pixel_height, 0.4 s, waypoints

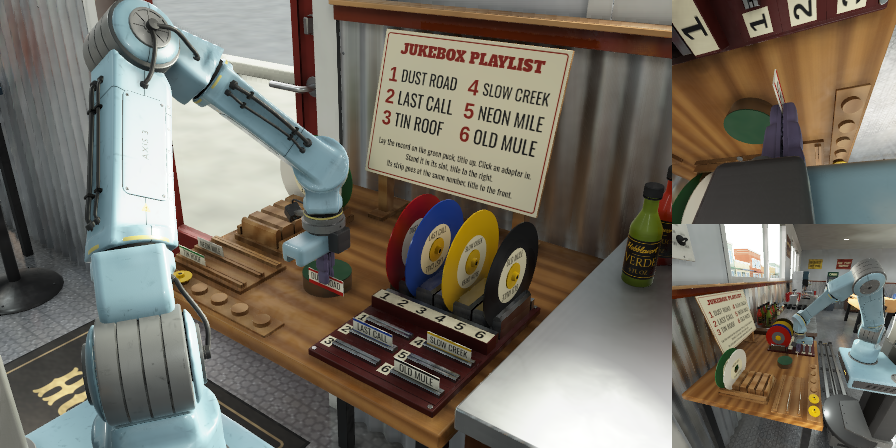R -33 573 981, 0 100 -1, -65 0 -76, 0. Base. Camera 647, -1 44 90, 100 3 0

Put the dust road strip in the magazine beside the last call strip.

R370295071500500500499 B500500500
